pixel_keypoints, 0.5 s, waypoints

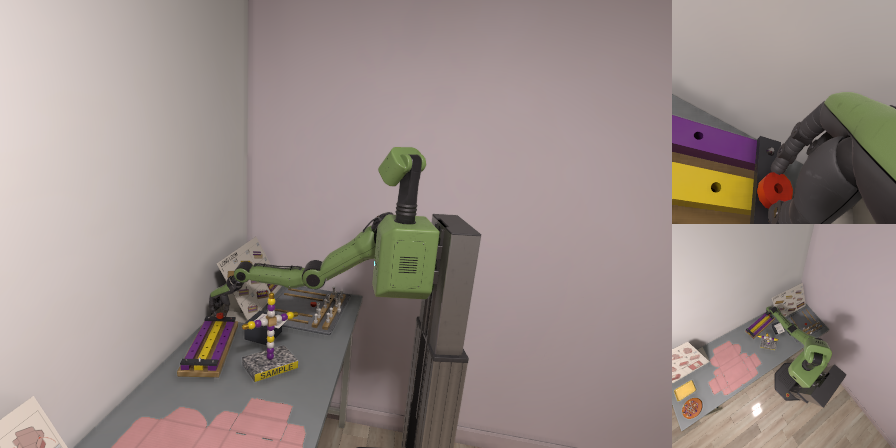R -479 367 1677, -6 96 26, -95 -13 27, 12, tips 9 26 124, 22 63 125, 7 45 69, -10 42 62. Base. Camera 895, 6 -96 -26

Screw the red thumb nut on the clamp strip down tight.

R383591499388632498379629500t506494500i494507500m500500499r500500499 B500500500
